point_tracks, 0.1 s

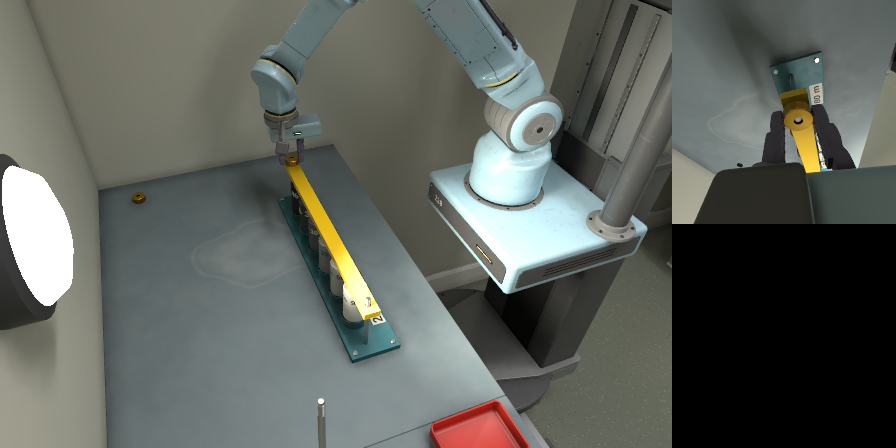R -109 -140 1085, 0 74 67, 95 -20 22, 28. Camera 736, 0 -76 -65
0: (279.6, 106.8, 1.005)
1: (272.8, 159.3, 1.080)
2: (294.9, 155.4, 1.090)

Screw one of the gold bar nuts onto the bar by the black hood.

0: (281.0, 106.1, 1.011)
1: (276.5, 155.7, 1.094)
2: (293.8, 157.9, 1.087)
